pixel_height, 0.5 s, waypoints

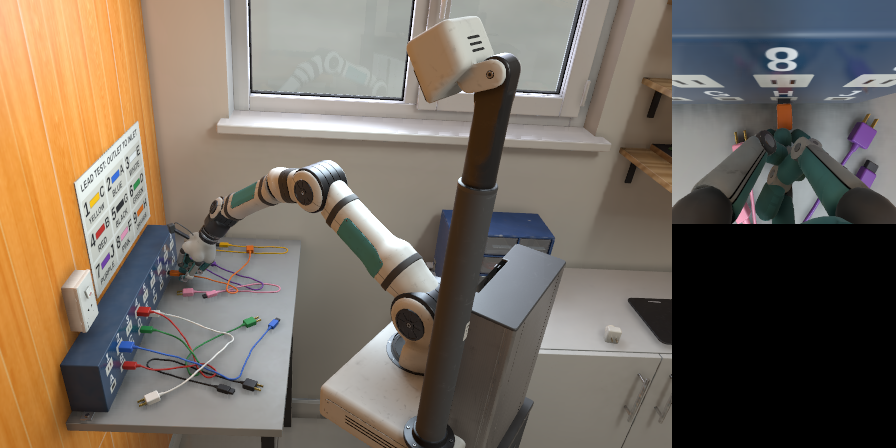R -405 909 1317, -54 84 -1, 68 44 59, 16, tips 0 24 110, -23 9 81, 9 13 145, 4 -8 128, -15 -5 146. Base. Camera 944, 3 48 88, 100 -5 0

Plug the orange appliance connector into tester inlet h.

R181272035500499500502t500505491i503498512m485479481r505496493l524508481 B500500500
